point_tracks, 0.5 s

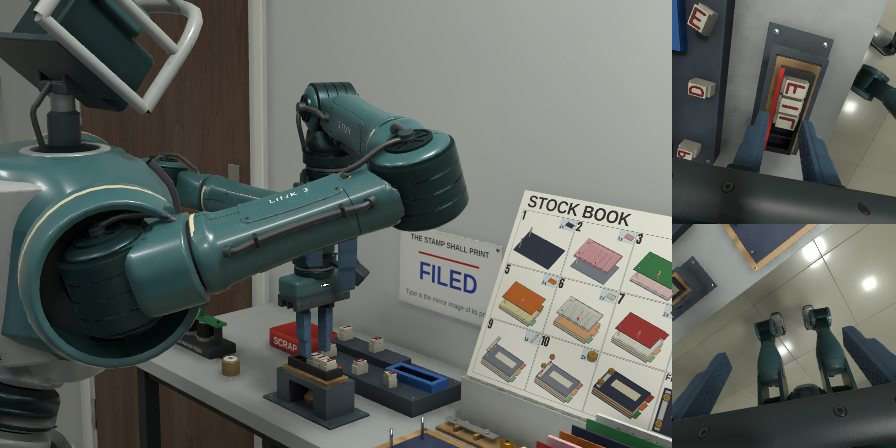R -8 57 1310, 0 97 22, 35 21 -91, 110. L -34 195 1615, 0 97 22, -74 15 -65, 30. Base. Camera 651, 1 -97 -22
0: (329.2, 175.8, 1.283)
1: (312.4, 255.1, 1.369)
2: (346.8, 280.4, 1.250)
10: (313.3, 272.5, 1.588)
11: (301.7, 348.7, 1.599)
12: (325.4, 341.5, 1.631)
base: (0.000, 0.000, 0.000)

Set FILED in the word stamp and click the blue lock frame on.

0: (329.2, 175.8, 1.283)
1: (312.5, 255.2, 1.369)
2: (346.9, 280.4, 1.250)
10: (357.3, 269.2, 1.594)
11: (354.7, 346.8, 1.597)
12: (358.9, 336.4, 1.645)
